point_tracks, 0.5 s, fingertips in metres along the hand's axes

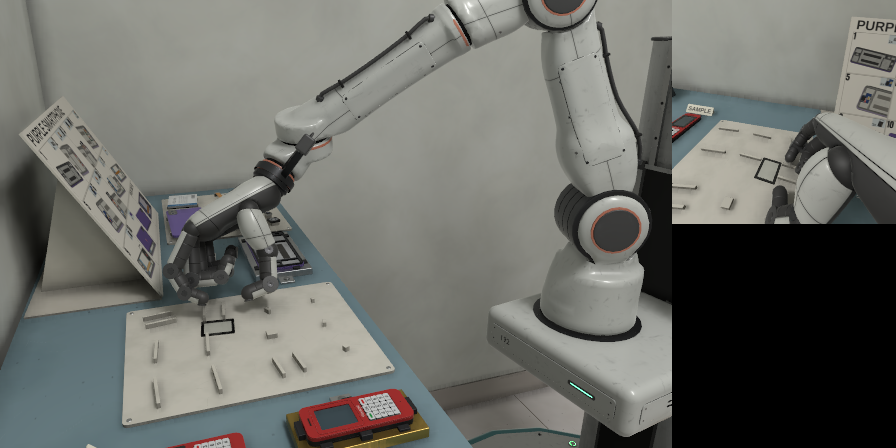R -156 114 803, 8 98 -17, -98 5 -18, 25, tips 23 34 155, 23 100 157, 9 62 106, -14 57 94, -31 56 85. Base. Camera 394, -1 -94 -34
0: (220.5, 220.4, 0.823)
1: (241.1, 302.6, 0.807)
2: (208.4, 305.2, 0.799)
3 thumb: (0.023, 0.034, 0.155)
4 index: (0.023, 0.100, 0.157)
5 middle: (0.009, 0.062, 0.106)
6 ring: (-0.014, 0.057, 0.094)
7 little: (-0.031, 0.056, 0.085)
base: (0.000, 0.000, 0.000)

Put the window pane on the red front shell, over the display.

0: (212.9, 230.2, 0.801)
1: (234.0, 314.9, 0.785)
2: (200.2, 317.7, 0.777)
6 ring: (-0.014, 0.058, 0.094)
7 little: (-0.030, 0.056, 0.085)
